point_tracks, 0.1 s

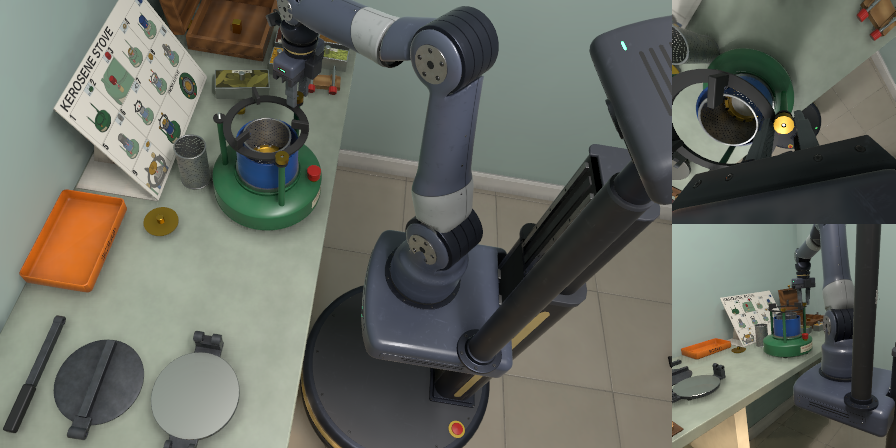R -81 -273 1123, -9 54 84, 55 -67 49, 31. Base. Camera 1035, 9 -54 -84
0: (298.5, 48.2, 1.022)
1: (289.4, 101.1, 1.110)
2: (303.5, 87.7, 1.135)
base: (0.000, 0.000, 0.000)

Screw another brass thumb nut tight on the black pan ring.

0: (298.4, 48.1, 1.022)
1: (288.0, 102.3, 1.108)
2: (304.8, 86.4, 1.138)
